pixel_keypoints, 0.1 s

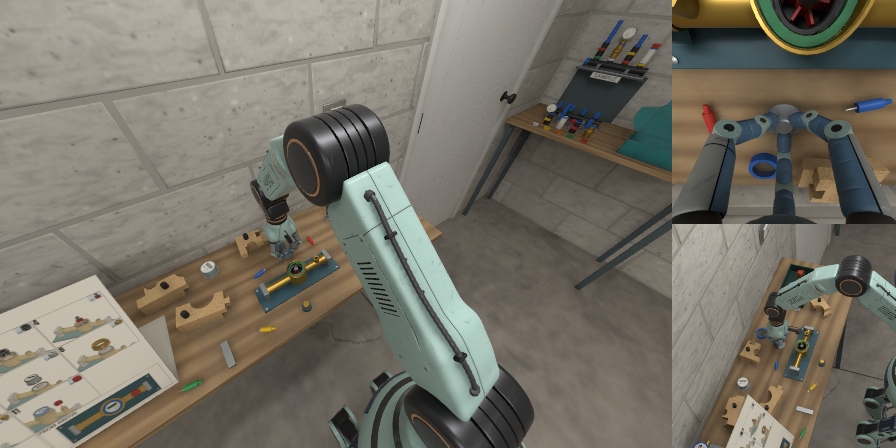R -166 86 787, 0 69 73, -100 7 -6, 16, tips 0 -16 146, 14 8 146, -14 8 146. Base. Camera 655, 0 -69 -73

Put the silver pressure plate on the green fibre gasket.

R441492455451531460445532461t500505498i492496496m508495496 B500500500
